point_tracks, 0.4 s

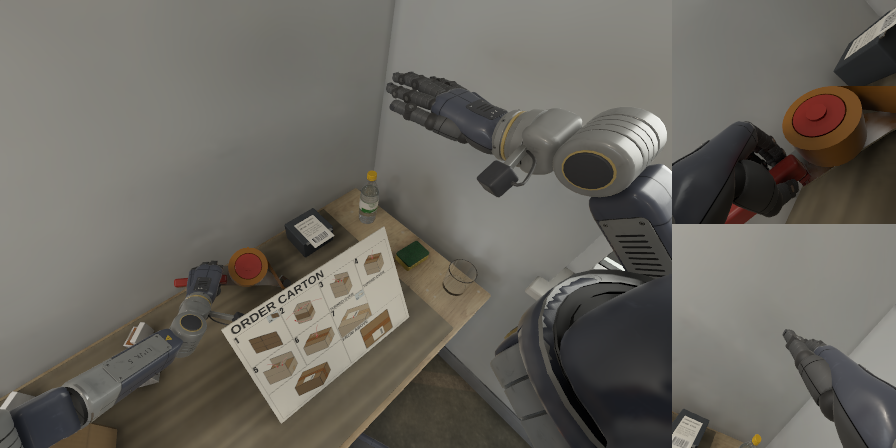R 131 -127 479, -33 17 93, -47 -88 0, 28, tips 56 104 74, 26 140 101, 4 153 102, -18 145 98, -40 123 85. L -329 157 834, -20 20 96, -5 98 -22, 15, tips 16 -34 123, 18 -64 125, 4 -63 125, -13 -61 120, -27 -59 109. Base. Head -20 50. Camera 839, 0 -64 -77
0: (473.4, 102.5, 0.367)
1: (423.6, 156.7, 0.479)
2: (409.6, 130.4, 0.478)
3: (0.056, 0.104, 0.074)
4: (0.026, 0.140, 0.101)
5: (0.004, 0.153, 0.102)
6: (-0.018, 0.145, 0.098)
7: (-0.040, 0.123, 0.085)
10: (208.4, 278.2, 0.719)
11: (216.2, 285.6, 0.830)
12: (217.9, 272.9, 0.838)
13: (0.016, -0.034, 0.123)
14: (0.018, -0.064, 0.125)
15: (0.004, -0.063, 0.125)
16: (-0.013, -0.061, 0.120)
17: (-0.027, -0.059, 0.109)
base: (0.000, 0.000, 0.000)
head: (-0.350, 0.872)

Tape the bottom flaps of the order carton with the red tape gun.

0: (473.7, 102.5, 0.367)
1: (423.7, 156.6, 0.478)
2: (409.8, 130.5, 0.478)
4: (0.026, 0.143, 0.097)
5: (0.004, 0.153, 0.103)
10: (214.0, 274.6, 0.711)
11: (220.5, 271.1, 0.827)
12: (222.6, 263.9, 0.828)
13: (0.016, -0.073, 0.102)
14: (0.020, -0.036, 0.112)
15: (0.005, -0.049, 0.118)
16: (-0.012, -0.058, 0.120)
17: (-0.027, -0.058, 0.108)
head: (-0.352, 0.872)
